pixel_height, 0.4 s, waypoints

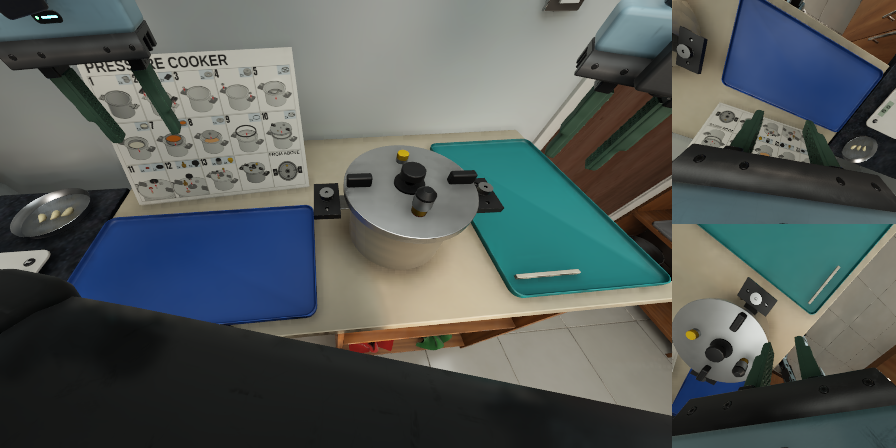R 281 159 225, 0 100 1, 82 0 -57, 31. L -241 152 266, 0 100 0, -96 0 -29, 56. Base. Camera 423, 0 80 60, 100 0 0

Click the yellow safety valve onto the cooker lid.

done
